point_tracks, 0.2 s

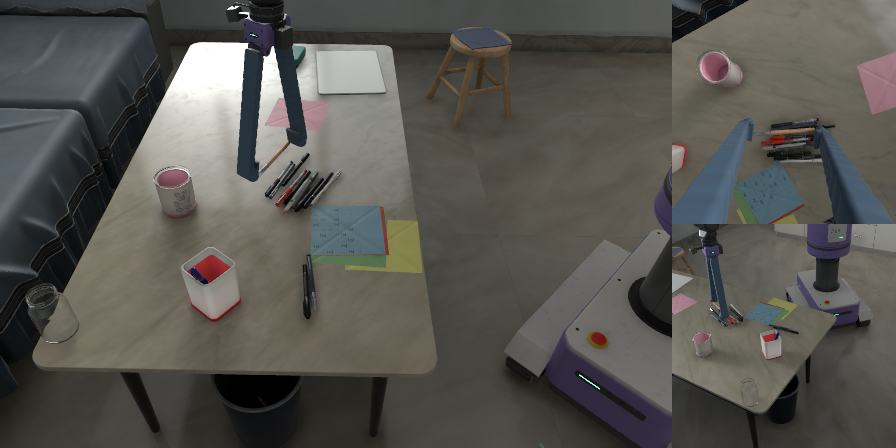R -140 -157 1180, -4 73 68, 58 -54 61, 140. Camera 1264, 1 -74 -68
0: (270.3, 105.5, 1.098)
1: (248.2, 169.8, 1.132)
2: (295.1, 137.0, 1.229)

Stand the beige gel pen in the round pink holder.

0: (252.7, 98.6, 1.061)
1: (225.8, 162.9, 1.095)
2: (273.4, 130.9, 1.196)
